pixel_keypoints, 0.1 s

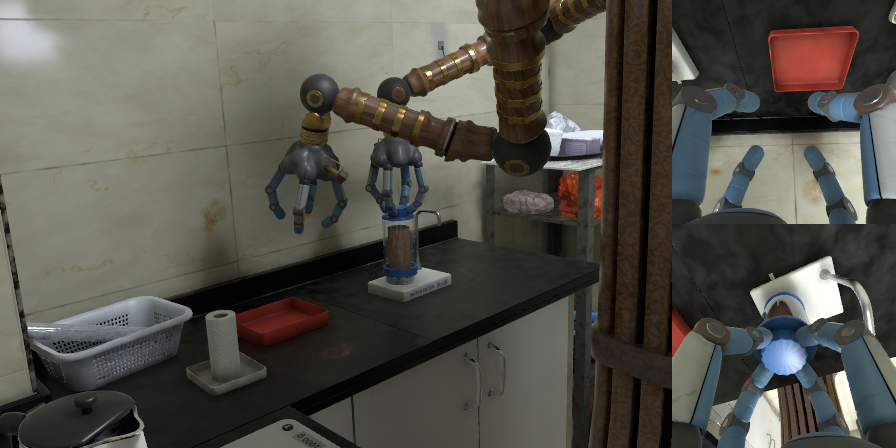R 157 -42 1648, 6 97 22, 90 4 -44, 44, tips 0 -32 178, 32 -1 178, 0 32 177, -31 0 177. L -72 -17 1453, -14 88 46, -15 44 -89, 81, tips 0 50 178, 50 0 178, 0 -50 178, -50 0 178. Camera 551, -6 -97 -22

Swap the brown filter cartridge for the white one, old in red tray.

R559391497551461495569462499t500520490i468501483m501469483r530500484 L473414500463503498471472502t500500500i500500500m500500500r500500500
